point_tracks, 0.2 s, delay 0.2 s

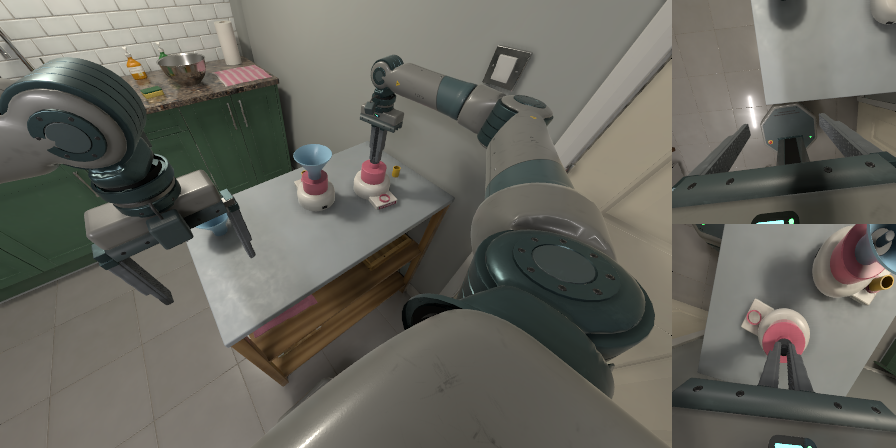R 139 -237 826, 0 66 75, -74 -51 45, 13. L -211 78 393, 0 66 75, 79 -47 41, 128. Base. Camera 618, 0 -66 -76
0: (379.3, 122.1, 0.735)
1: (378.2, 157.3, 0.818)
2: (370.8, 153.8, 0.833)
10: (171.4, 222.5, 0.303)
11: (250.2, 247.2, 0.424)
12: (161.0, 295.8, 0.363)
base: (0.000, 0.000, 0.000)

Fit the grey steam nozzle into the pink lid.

0: (379.5, 122.4, 0.736)
1: (380.5, 158.6, 0.816)
2: (368.8, 153.0, 0.838)
